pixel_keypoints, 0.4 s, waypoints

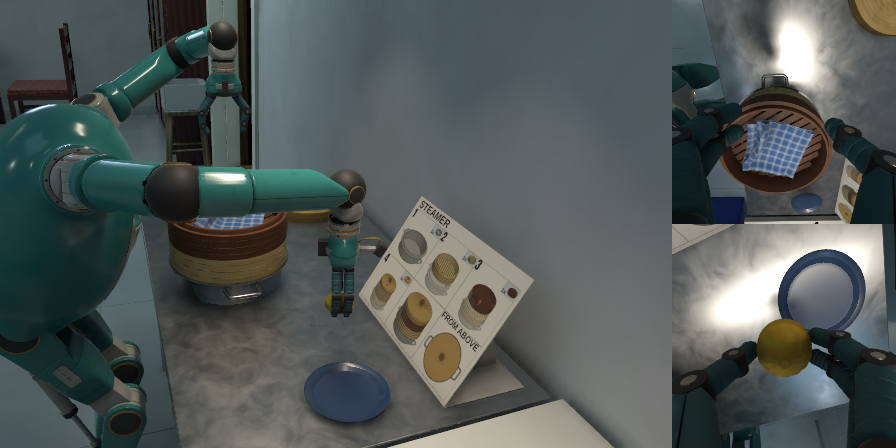R 7 150 1088, -5 91 41, 7 41 -91, 46, tips 0 -33 145, 12 31 147, -12 31 147. L -296 -254 1475, -6 91 42, 96 -7 28, 79, tips 0 48 146, 12 -47 146, -12 -47 147. Base. Camera 764, 6 -91 -42

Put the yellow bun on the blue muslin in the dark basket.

R487458514484533508485550522t500507499i500495499m500495499 L387288500409356501368357499t500500500i500500501m500500500 B500500500
